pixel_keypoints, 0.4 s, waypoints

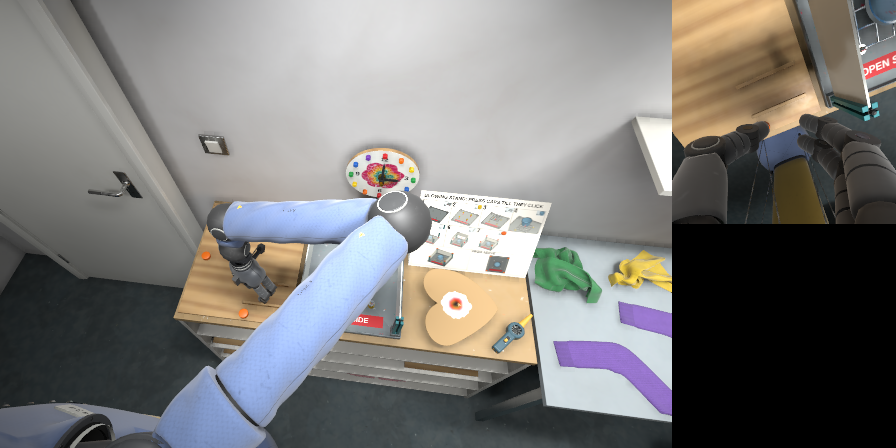R -248 202 1220, 5 55 84, 83 44 -33, 38, tips 0 -31 177, 15 29 178, -15 29 179. Base. Camera 1312, 0 -53 -85

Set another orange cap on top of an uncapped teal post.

R391593526395610522407622525t500500500i500500500m500500500 B500500501
